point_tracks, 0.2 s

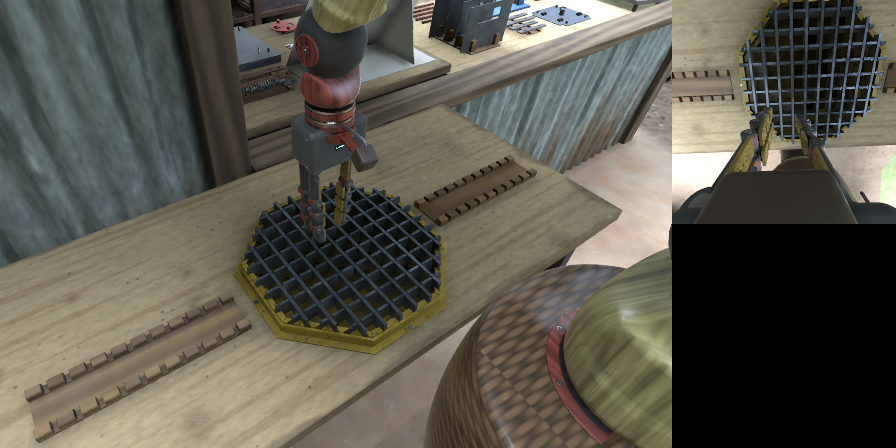R -13 -9 695, -3 71 70, 82 -39 43, 36. Base. Camera 662, 3 -72 -69
0: (327.9, 154.3, 0.611)
1: (311.7, 224.4, 0.683)
2: (341.2, 210.6, 0.707)
base: (0.000, 0.000, 0.000)

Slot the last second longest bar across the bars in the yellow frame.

0: (343.4, 150.0, 0.583)
1: (315.3, 228.9, 0.647)
2: (364.9, 205.3, 0.686)
